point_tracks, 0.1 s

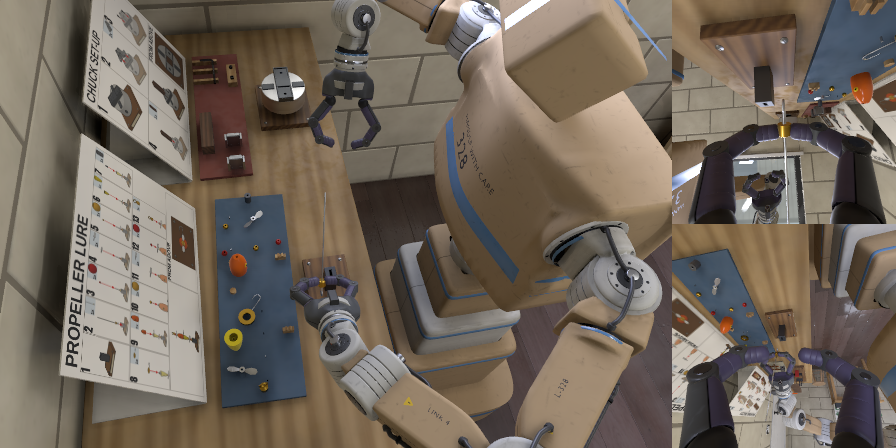R 12 -144 962, -9 88 46, 100 8 4, 30, tips 0 -24 130, 0 23 131. L -27 100 941, -19 -41 89, -98 7 -18, 7, tips 0 13 129, 0 -11 129. Base. Camera 944, 8 -54 -84
0: (347.6, 83.4, 0.906)
1: (328.2, 146.1, 0.961)
2: (354.4, 148.4, 0.962)
3: (0.000, -0.024, 0.130)
4: (0.000, 0.023, 0.131)
10: (332.2, 313.5, 0.833)
11: (313.1, 277.4, 0.938)
12: (327.3, 276.1, 0.943)
13: (0.000, 0.013, 0.129)
14: (0.000, -0.011, 0.129)
base: (0.000, 0.000, 0.000)

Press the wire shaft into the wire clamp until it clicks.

0: (347.6, 83.4, 0.906)
1: (328.2, 146.2, 0.960)
2: (354.4, 148.5, 0.962)
10: (335.3, 314.5, 0.849)
11: (319.7, 269.8, 0.945)
12: (330.3, 269.1, 0.948)
13: (0.000, 0.000, 0.120)
14: (0.000, 0.009, 0.116)
